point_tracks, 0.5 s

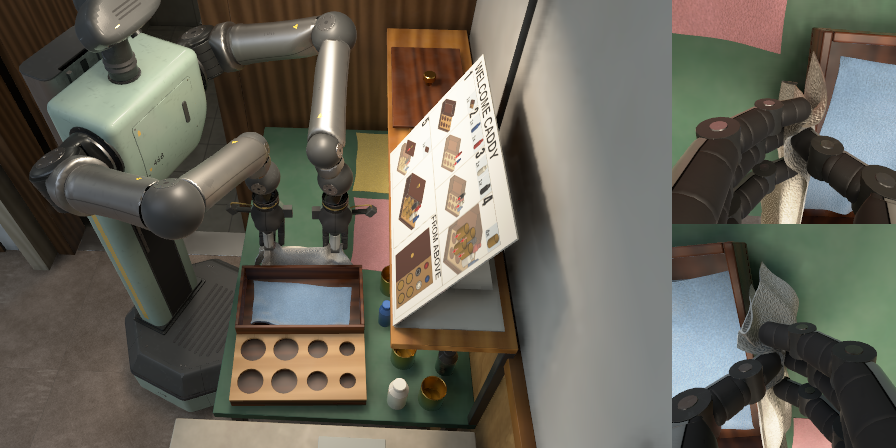R -158 41 1420, 0 61 79, 1 -79 61, 0, tips 0 -11 143, 23 -6 142, 0 7 148, -23 -2 144. L -2 47 1420, 0 62 78, -1 78 -62, 0, tips 0 14 143, 23 8 143, 0 -4 148, -23 7 143. Base. Camera 2065, 0 -62 -78
0: (266.4, 209.0, 1.325)
1: (270.6, 243.0, 1.414)
2: (271.2, 236.4, 1.426)
3: (0.000, -0.011, 0.143)
4: (0.023, -0.006, 0.142)
5: (0.000, 0.007, 0.148)
6: (-0.023, -0.002, 0.144)
10: (334.2, 210.9, 1.326)
11: (334.2, 245.4, 1.414)
12: (334.2, 238.8, 1.426)
13: (0.000, 0.014, 0.143)
14: (0.023, 0.008, 0.143)
15: (0.000, -0.004, 0.148)
16: (-0.023, 0.007, 0.143)
base: (0.000, 0.000, 0.000)

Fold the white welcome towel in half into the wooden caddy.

0: (266.3, 219.8, 1.325)
1: (270.5, 253.1, 1.414)
2: (271.1, 246.5, 1.426)
3: (0.000, 0.002, 0.137)
5: (0.000, -0.007, 0.142)
6: (-0.023, -0.005, 0.143)
10: (333.9, 221.4, 1.326)
11: (333.9, 255.2, 1.413)
12: (333.9, 248.6, 1.426)
13: (0.000, 0.002, 0.138)
15: (0.000, 0.009, 0.142)
